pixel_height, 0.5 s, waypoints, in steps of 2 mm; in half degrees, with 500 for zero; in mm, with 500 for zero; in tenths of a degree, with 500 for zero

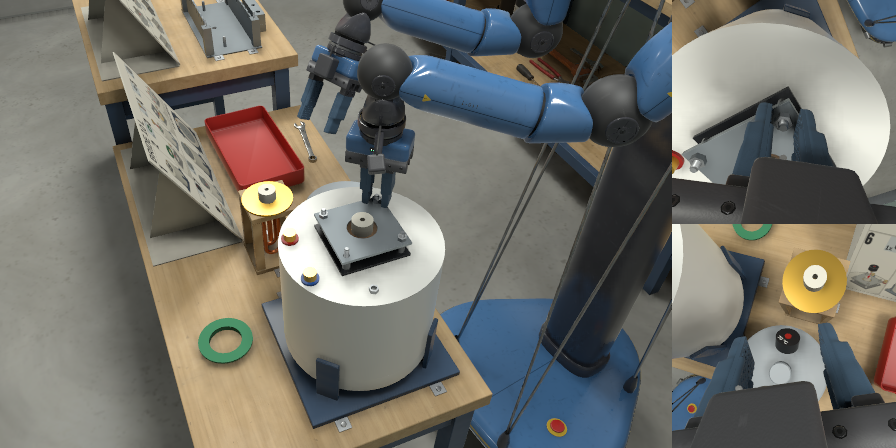R -25 678 980, -36 85 -39, -74 0 67, 56. L 72 684 781, 0 100 0, 95 0 -31, 21. Base. Camera 1691, 1 69 72, 100 -1 0

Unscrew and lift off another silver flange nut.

R317119507 L376194503500559500479 B500500501
